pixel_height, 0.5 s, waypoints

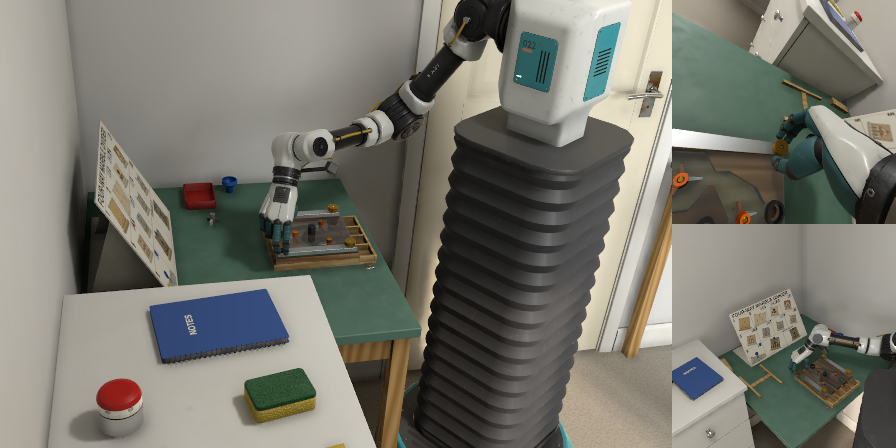R -65 916 1526, -1 100 1, -16 1 -99, 26, tips 14 26 124, 24 67 125, 6 67 125, -9 41 63, -22 39 56. Base. Camera 978, 3 49 87, 100 -6 0

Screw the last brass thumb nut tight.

R282244062499378499501t500500500i500500500m500500500r499500503l500500502 B500500500
